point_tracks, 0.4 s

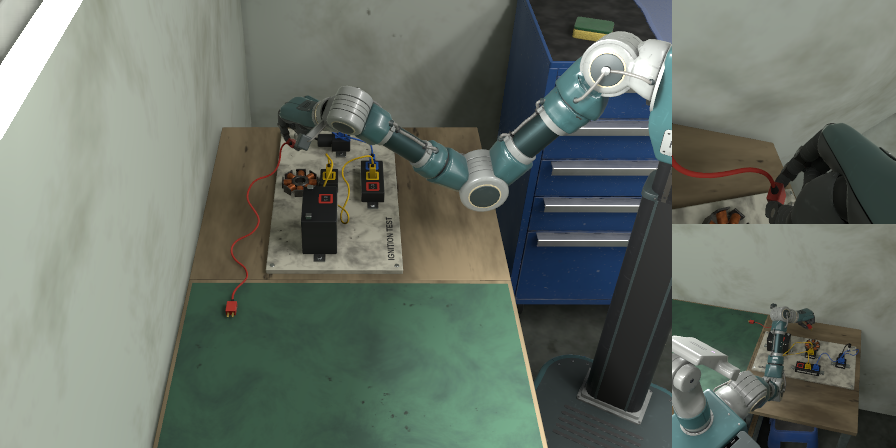R -91 -172 1662, -15 48 86, -73 -64 23, 6, tips 15 31 124, 16 59 125, 7 45 63, -10 43 56, -22 42 51. Base. Camera 1096, -1 -76 -65
0: (297.8, 104.3, 1.559)
1: (295.6, 143.6, 1.659)
2: (286.8, 135.9, 1.665)
3: (0.015, 0.031, 0.124)
4: (0.016, 0.059, 0.125)
5: (0.007, 0.045, 0.063)
6: (-0.010, 0.043, 0.056)
7: (-0.022, 0.042, 0.051)
base: (0.000, 0.000, 0.000)

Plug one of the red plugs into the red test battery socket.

0: (326.8, 104.0, 1.527)
1: (314.2, 148.4, 1.617)
2: (308.9, 141.3, 1.624)
3: (0.018, 0.057, 0.114)
4: (0.021, 0.035, 0.114)
7: (-0.021, 0.041, 0.052)
